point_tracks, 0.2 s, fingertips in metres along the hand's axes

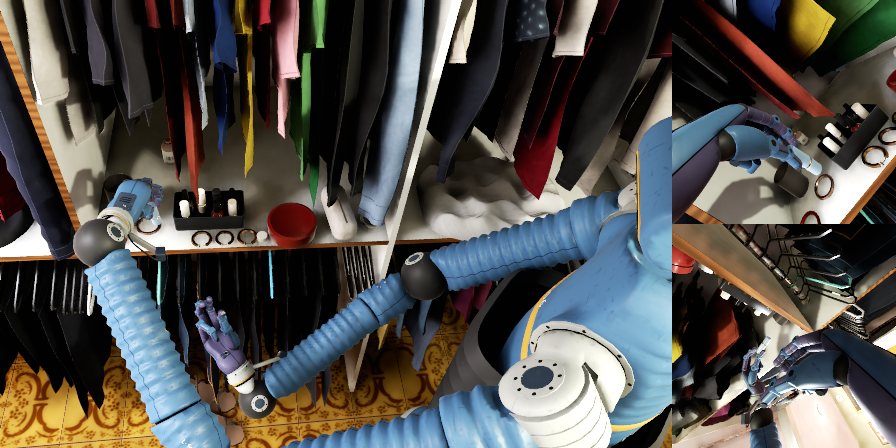R -265 187 1285, -13 -80 -58, -71 -34 62, 44, tips 14 11 144, 24 71 143, 6 71 142, -9 32 70. L -400 -31 1268, -7 14 99, -18 97 -15, 13, tips 14 -30 144, 26 -58 143, 5 -57 144, -9 -36 58. Camera 2058, 9 -64 -77
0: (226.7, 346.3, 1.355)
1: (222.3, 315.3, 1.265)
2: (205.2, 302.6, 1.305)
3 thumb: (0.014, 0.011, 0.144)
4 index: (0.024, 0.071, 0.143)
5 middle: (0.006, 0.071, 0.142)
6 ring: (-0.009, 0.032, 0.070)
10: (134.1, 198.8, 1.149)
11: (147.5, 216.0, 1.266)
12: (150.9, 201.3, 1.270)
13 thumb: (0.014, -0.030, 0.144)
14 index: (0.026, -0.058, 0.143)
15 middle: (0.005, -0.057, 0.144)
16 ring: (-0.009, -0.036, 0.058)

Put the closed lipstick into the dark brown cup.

0: (227.6, 348.6, 1.355)
1: (222.7, 318.5, 1.263)
2: (205.9, 305.5, 1.303)
6 ring: (-0.009, 0.032, 0.071)
10: (116.9, 196.2, 1.165)
11: (128.7, 201.3, 1.284)
12: (128.8, 191.9, 1.283)
13 thumb: (0.014, -0.044, 0.143)
14 index: (0.023, -0.048, 0.139)
15 middle: (0.006, -0.046, 0.138)
